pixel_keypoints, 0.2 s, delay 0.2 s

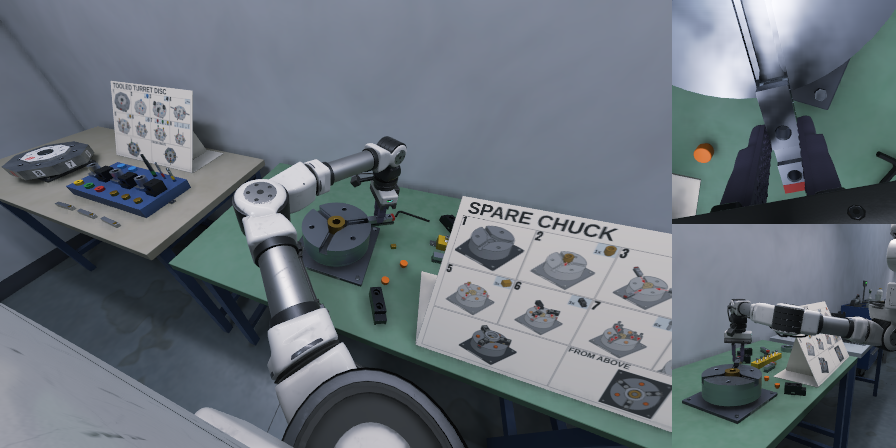R 141 -26 736, 0 72 70, -17 -69 71, 22. Base. Camera 615, 0 -72 -70

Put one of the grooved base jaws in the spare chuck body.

R537442494534491504533485484 B500500500
